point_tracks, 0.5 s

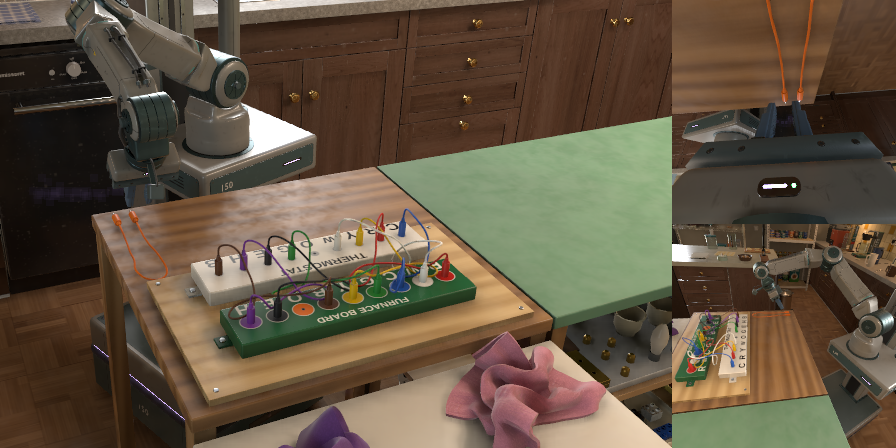R -347 -47 1485, -27 53 81, -89 18 -42, 22. Base. Camera 770, 5 -87 -49
0: (143.9, 155.8, 1.388)
1: (149.6, 194.1, 1.494)
2: (126.0, 198.0, 1.476)
base: (0.000, 0.000, 0.000)

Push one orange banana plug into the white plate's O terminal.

0: (144.3, 167.1, 1.399)
1: (147.7, 196.4, 1.511)
2: (124.3, 200.4, 1.493)
